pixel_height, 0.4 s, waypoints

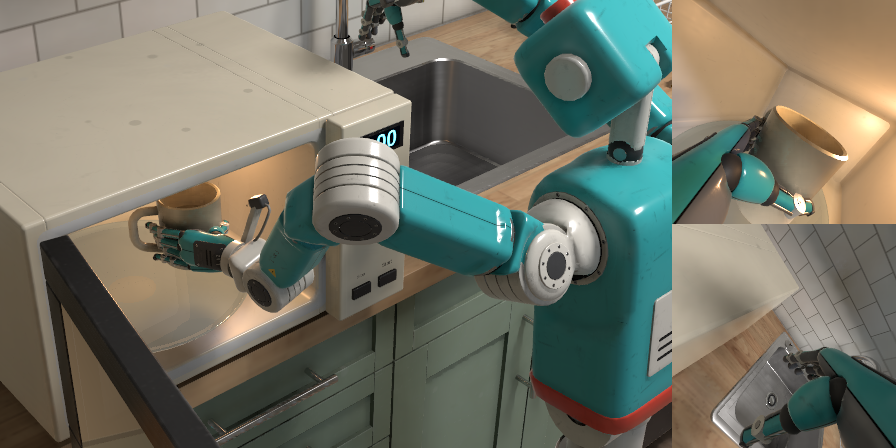R 65 548 1343, 0 100 0, -65 0 76, 63, tips 10 -8 81, 14 69 82, 3 70 83, -8 70 80, -19 69 68. L -162 689 1128, -17 11 98, 99 0 17, 63, tips 3 0 82, 14 -87 70, 2 -78 80, -10 -78 78, -20 -83 55. Camera 847, 0 52 85, 100 -1 0

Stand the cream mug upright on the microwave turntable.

R383042300500500500500 L148231130501485501494t502474500i500500500m501520502r502514505l500499500
